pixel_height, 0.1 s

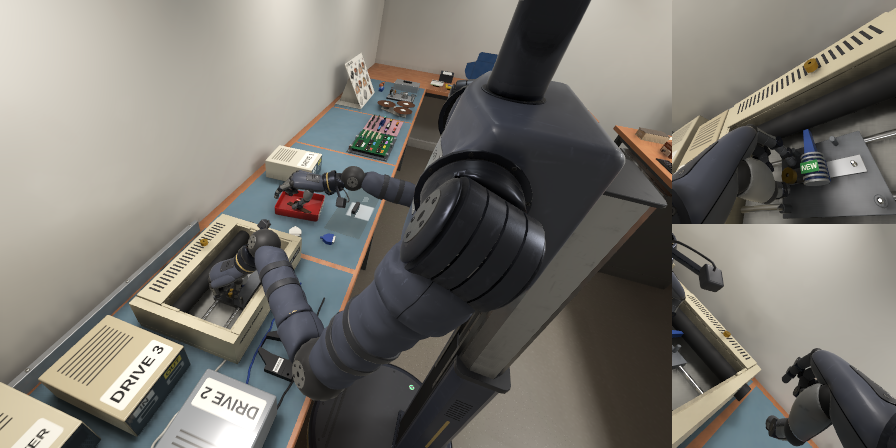R -99 585 804, -56 82 11, -83 -56 -2, 32, tips 15 15 124, 15 79 125, 6 43 74, -10 41 66, -21 39 59. L -218 703 538, 0 100 0, 100 0 0, 6, tips 2 -32 125, 27 -59 125, 6 -45 70, -10 -40 63, -21 -40 57. Base. Camera 764, 6 63 77, 100 -10 0

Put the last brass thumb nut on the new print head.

R286200180500500500501t500500500m500500499r500500500l500500500 L229290061500500500508t513505500i488495500m500500500r500500500l500499500 B500500500
